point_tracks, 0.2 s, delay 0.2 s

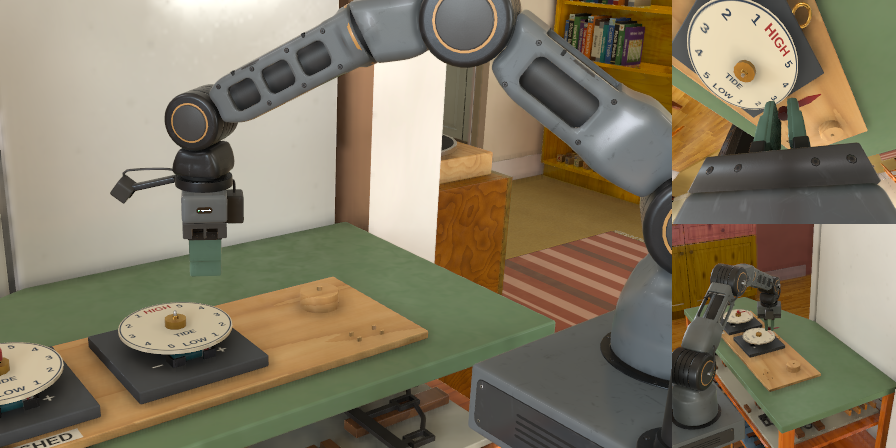R -165 49 1087, -3 94 33, -15 -33 93, 12. Base. Camera 523, 2 -95 -33
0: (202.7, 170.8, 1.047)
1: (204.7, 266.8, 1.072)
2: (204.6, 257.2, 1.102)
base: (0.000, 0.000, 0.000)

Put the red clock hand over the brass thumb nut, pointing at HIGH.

0: (169.2, 190.9, 1.007)
1: (173.7, 288.4, 1.036)
2: (172.6, 282.0, 1.055)
